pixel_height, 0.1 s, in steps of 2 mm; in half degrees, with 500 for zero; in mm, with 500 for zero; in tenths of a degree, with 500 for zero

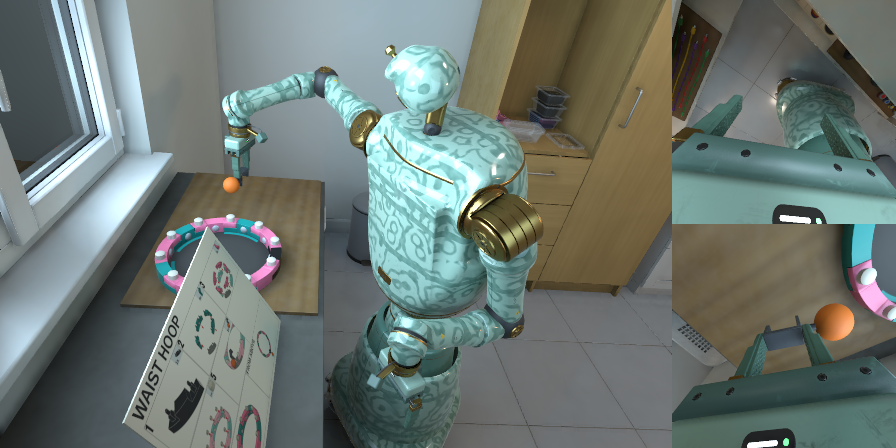R -250 611 1214, 0 100 0, -29 0 -96, 50. L 204 843 581, 0 100 0, -45 0 89, 110. Base. Camera 1533, 5 54 84, 100 -8 0

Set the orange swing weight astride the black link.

R245176461499468500490 L393399345500500500500 B500500500
